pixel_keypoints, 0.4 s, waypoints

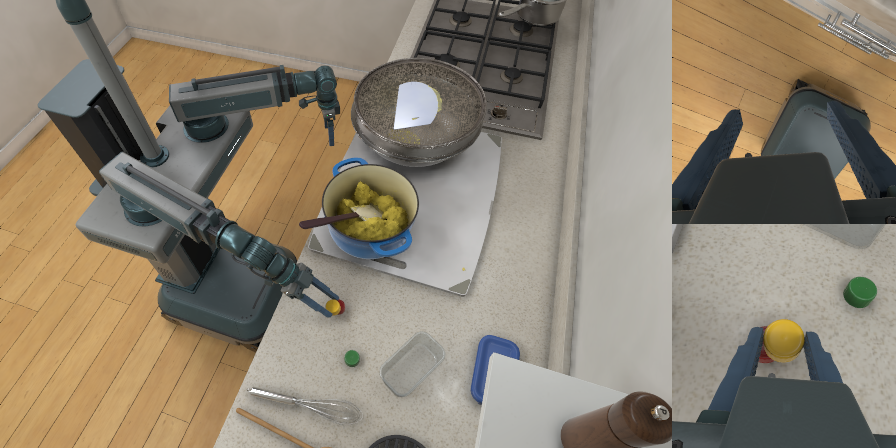R -14 211 1167, 71 59 38, -37 78 -51, 38. L -24 -326 1622, 4 56 83, 19 81 -55, 80. Camera 2044, -4 -56 -83

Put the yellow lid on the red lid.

R466579508502603512495628516 L491326500
